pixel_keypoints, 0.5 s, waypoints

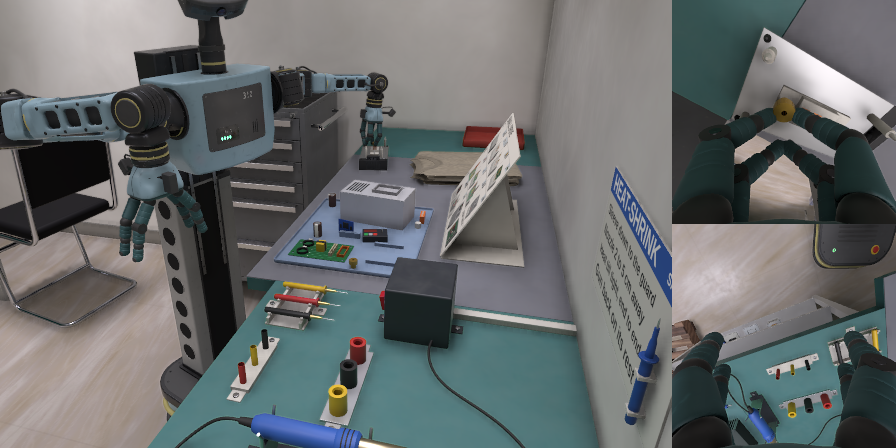R -296 21 882, 2 91 42, 60 -35 72, 112, tips 19 -66 131, 19 66 131, -19 66 131, -19 -66 131. L 128 -312 1944, -9 92 37, 34 38 -86, 11, tips 19 14 130, 19 -14 130, -19 -5 130, -19 5 130. Base. Camera 602, -2 -91 -42

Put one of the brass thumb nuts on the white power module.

R317419500296539500359497500 L536329500533377503532375498t500492497i500512494m500511494r500488494 B500500500
